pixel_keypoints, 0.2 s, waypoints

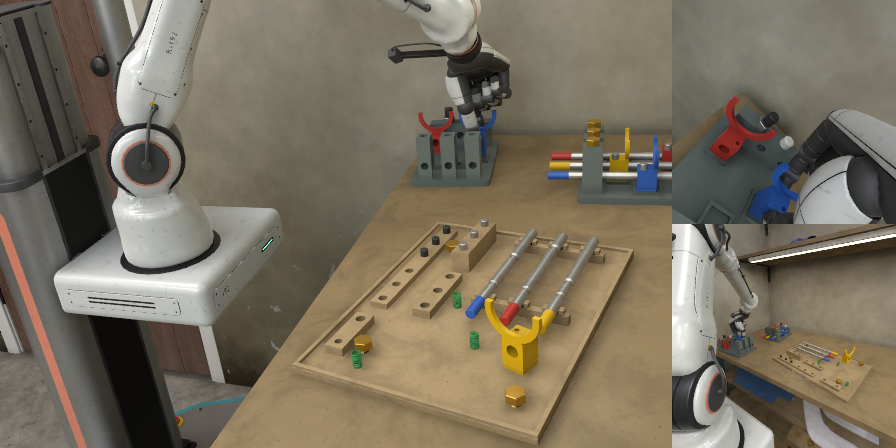R 277 -181 1408, 27 88 38, 30 -45 84, 12, tips 22 42 176, 22 88 178, 9 64 89, -14 61 79, -31 60 72. Base. Camera 541, -13 -90 -42

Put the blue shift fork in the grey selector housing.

R628275501638366505640361497t502518495i503481494m500500500r500500500l501500501 B500500500
